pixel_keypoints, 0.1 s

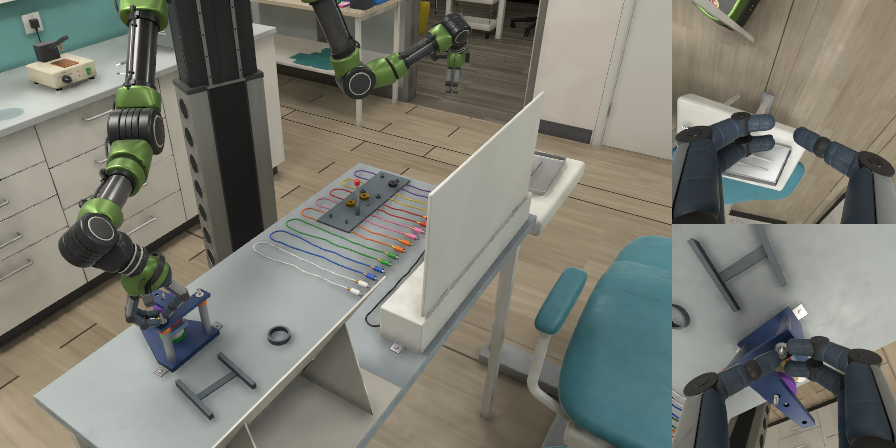R -345 190 1162, 8 81 57, -91 29 -29, 3, tips 0 -11 129, 12 11 131, -12 6 129. L 394 -445 1963, 3 84 55, 34 -52 78, 17, tips 0 18 130, 12 -17 131, -12 -16 130. Base. Camera 909, -3 -83 -55

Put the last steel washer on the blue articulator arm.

R310572500331639499322644501t500501500i500499499m500501500 L619248500617299498615302502t500499500i500500500m500500500 B500500500
